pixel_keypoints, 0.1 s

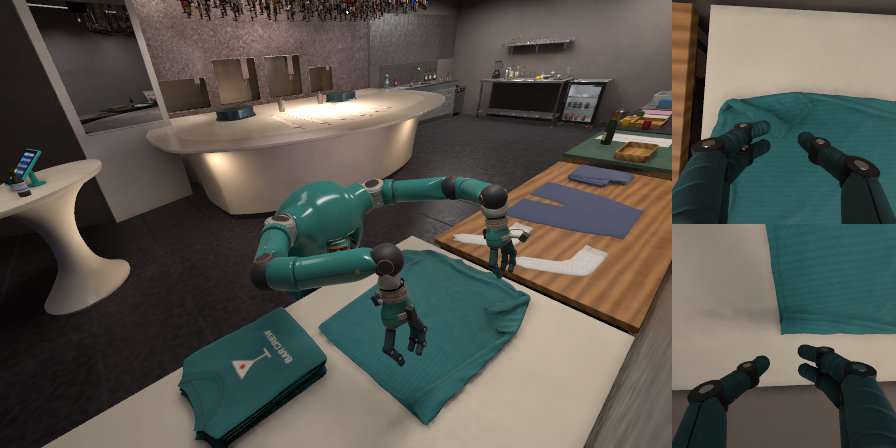R 164 296 695, 25 94 25, 78 -34 53, 30, tips 0 -24 146, 12 23 147, -12 23 147. L 511 142 927, 26 93 25, -77 35 -53, 29, tips 0 24 145, 12 -23 147, -12 -22 147. Base. Camera 788, -6 -87 -48

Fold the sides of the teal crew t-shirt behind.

R560624500562702497578681504t500499500i500502500m500502500 L660515500660575497669563503t500504500i500496500m500495500 B500500500
